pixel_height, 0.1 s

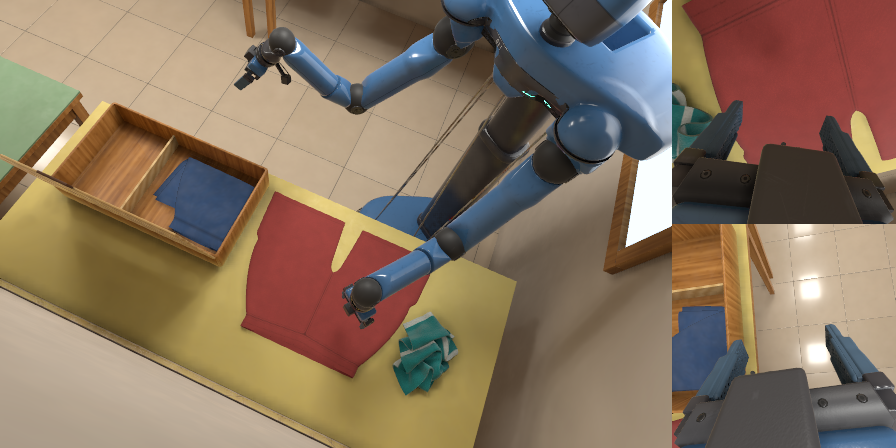R -188 1081 962, -54 82 20, 34 0 94, 94. L 176 1271 253, 0 100 0, -50 0 87, 94. Base. Camera 1403, 8 92 39, 100 -9 0

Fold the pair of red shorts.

R245074320501497498500 L354309132 B500500500
